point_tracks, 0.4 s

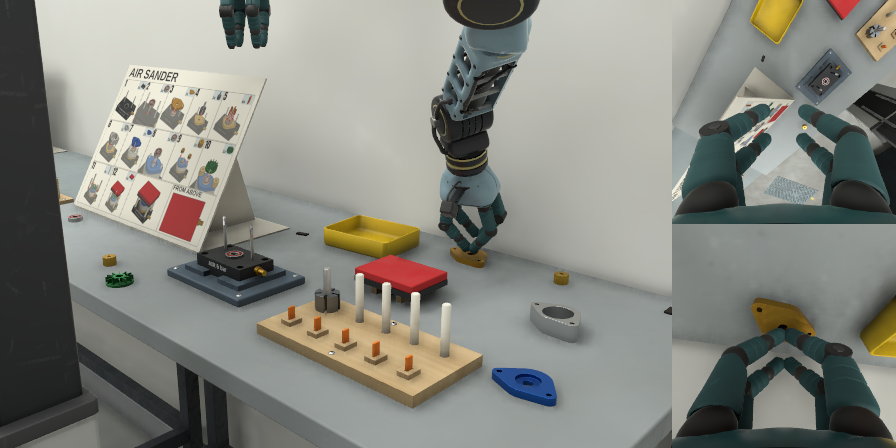R 216 21 1112, 19 79 59, -86 -15 48, 0, tips 19 -5 131, 19 7 130, -19 7 130, -19 -7 131. L -132 -279 1068, 1 96 29, -8 29 -95, 28, tips 18 22 131, 19 -22 131, -19 -22 131, -19 22 131. Base. Camera 1258, -1 -96 -29
0: (467.1, 172.5, 1.042)
1: (479.8, 237.5, 1.107)
2: (467.5, 235.5, 1.117)
3: (0.019, -0.005, 0.131)
4: (0.019, 0.007, 0.130)
5: (-0.019, 0.007, 0.130)
6: (-0.019, -0.007, 0.131)
10: (242.5, -49.4, 1.033)
11: (243.0, 37.2, 1.045)
12: (249.5, 35.7, 1.091)
13: (0.018, 0.022, 0.131)
14: (0.019, -0.022, 0.131)
15: (-0.019, -0.022, 0.131)
16: (-0.019, 0.022, 0.131)
base: (0.000, 0.000, 0.000)

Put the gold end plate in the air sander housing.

0: (467.5, 172.2, 1.041)
1: (480.4, 237.3, 1.107)
2: (468.0, 235.3, 1.116)
3: (0.019, -0.001, 0.130)
4: (0.019, 0.004, 0.129)
5: (-0.019, 0.003, 0.129)
6: (-0.019, -0.003, 0.129)
10: (243.4, -49.0, 1.034)
11: (243.8, 37.5, 1.046)
12: (250.3, 36.0, 1.092)
13: (0.019, 0.022, 0.130)
15: (-0.019, -0.023, 0.131)
16: (-0.019, 0.023, 0.131)
